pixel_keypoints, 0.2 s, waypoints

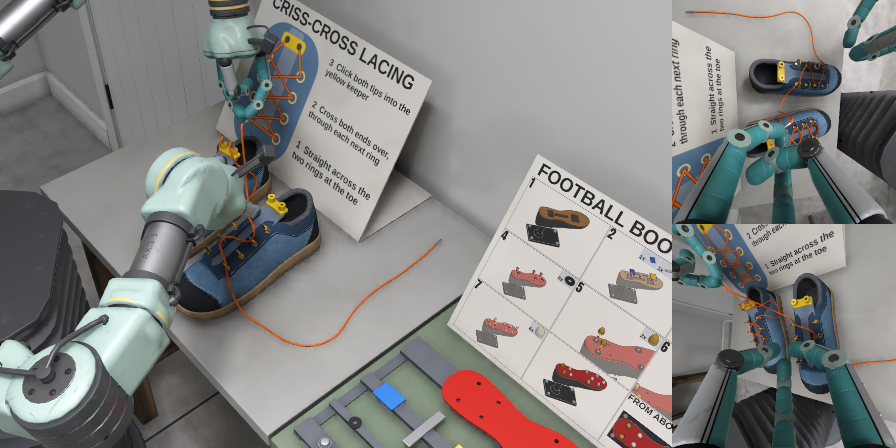R -157 -39 1185, 7 2 100, 7 100 -2, 11, tips 0 -13 146, 12 7 147, -12 7 147. L -145 -175 1280, 8 91 40, -30 40 -86, 12, tips 0 -29 102, 5 -5 145, -5 -5 145. Base. Camera 1000, 0 -72 -70

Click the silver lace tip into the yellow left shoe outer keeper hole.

R370456509395421502396448508t500501499i500500500m500500500 L404246529403362500412361505t500500500i485503491m516503490 B500500500
